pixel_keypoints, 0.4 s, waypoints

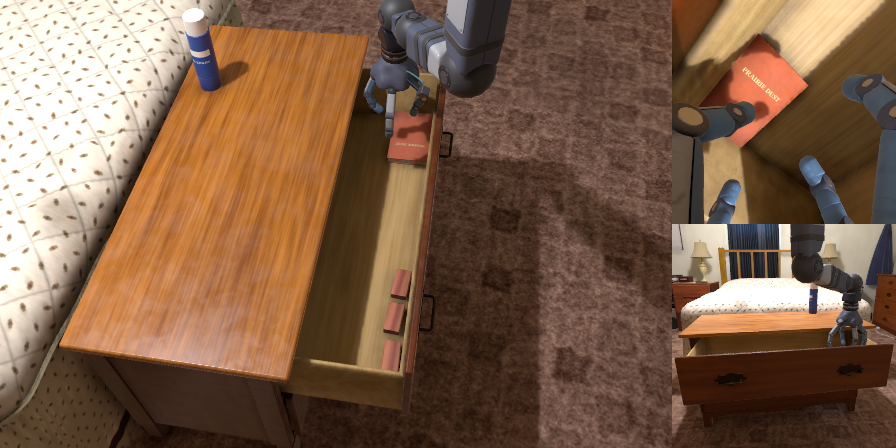R 129 -258 1476, 5 60 80, -98 -11 15, 59, tips 0 -43 147, 72 0 147, 0 32 147, -74 0 147. Base. Camera 1158, -5 -60 -80

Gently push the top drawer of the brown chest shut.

R565225442580296446546292446t500500500i500500500m500500500r500500500 B500500500
